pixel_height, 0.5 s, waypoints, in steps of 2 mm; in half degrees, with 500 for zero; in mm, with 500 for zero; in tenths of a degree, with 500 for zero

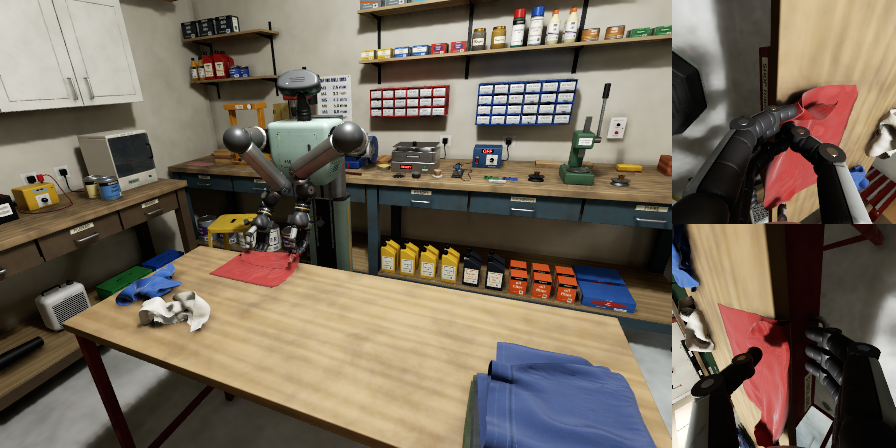R -375 612 1295, -28 72 -63, 29 69 66, 50, tips 0 -35 145, 23 33 147, 0 33 147, -23 33 147. L -186 579 1197, -20 88 -42, -37 -47 -80, 0, tips 0 6 146, 23 5 144, 0 -11 149, -23 1 145. Base. Camera 1463, -2 37 93, 100 5 0

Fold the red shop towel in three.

R251250423500500500501t500500500i500500500m500500500r500500500 L295249442t500488494i500500501m500512495r500500500 B500500500
